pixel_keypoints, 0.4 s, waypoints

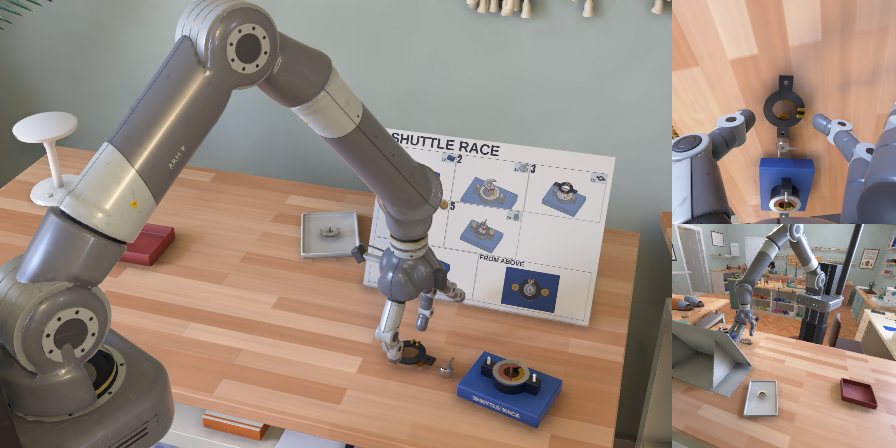R 122 186 1485, 4 84 54, 55 -47 69, 67, tips 0 -46 176, 30 122 160, 0 44 178, -30 125 157. Base. Camera 1013, -3 -84 -54

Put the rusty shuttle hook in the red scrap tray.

R572563493557673492585628495t500499500i500503497m500500500r500500500 B500500500
